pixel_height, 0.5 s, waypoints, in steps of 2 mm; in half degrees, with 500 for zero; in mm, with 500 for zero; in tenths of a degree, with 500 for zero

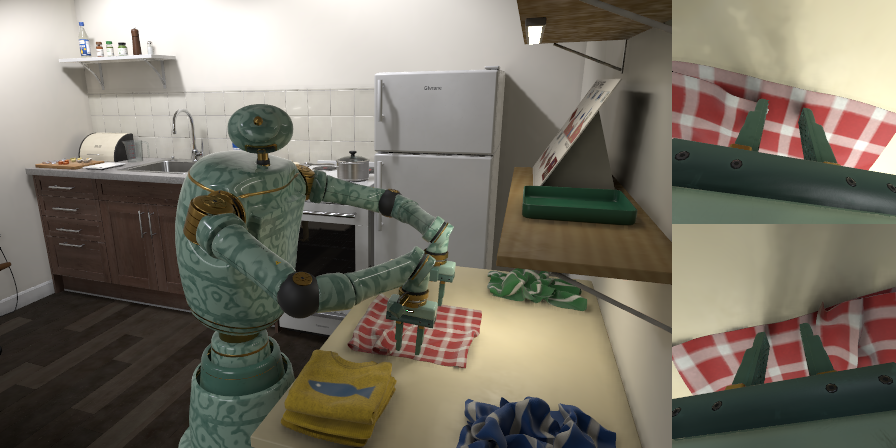R 162 606 1047, -6 100 2, -93 -6 35, 36. L 269 607 1309, -4 100 2, 93 5 -35, 36. Base. Camera 1392, -1 27 96, 100 2 0

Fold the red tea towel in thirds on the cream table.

R459339412498500494503 L474290413498500494503 B500500500
